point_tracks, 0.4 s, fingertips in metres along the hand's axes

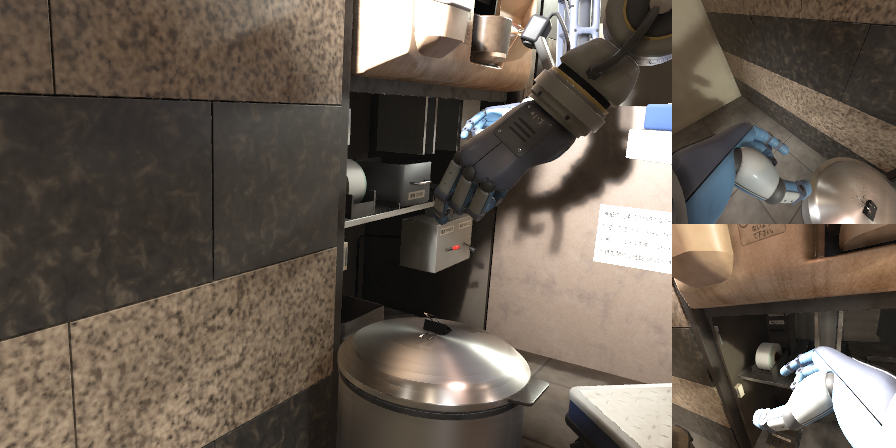R 275 -165 1094, -58 64 -50, -77 -23 59, 35, tips 13 6 105, 13 72 106, 5 37 62, -9 34 55. L 125 -19 555, -14 61 78, 84 -35 42, 27, tips 13 -12 105, 13 -66 105, 5 -37 62, -9 -34 55. Camera 680, 3 -98 -20
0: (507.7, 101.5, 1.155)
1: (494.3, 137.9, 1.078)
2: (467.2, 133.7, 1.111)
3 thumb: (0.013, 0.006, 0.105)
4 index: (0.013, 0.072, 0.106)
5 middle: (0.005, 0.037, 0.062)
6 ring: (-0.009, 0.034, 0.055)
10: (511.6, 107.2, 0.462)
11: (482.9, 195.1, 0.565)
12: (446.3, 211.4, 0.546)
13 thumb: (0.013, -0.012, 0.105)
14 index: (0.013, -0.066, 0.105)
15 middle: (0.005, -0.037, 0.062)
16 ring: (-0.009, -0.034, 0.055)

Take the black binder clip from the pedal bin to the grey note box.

0: (476.9, 105.0, 1.083)
1: (469.4, 144.8, 1.000)
2: (441.0, 147.4, 1.036)
6 ring: (-0.009, 0.034, 0.056)
10: (468.3, 92.5, 0.466)
11: (458.6, 190.1, 0.564)
12: (421.6, 210.9, 0.541)
13 thumb: (0.013, -0.010, 0.105)
14 index: (0.013, -0.069, 0.105)
16 ring: (-0.009, -0.034, 0.056)
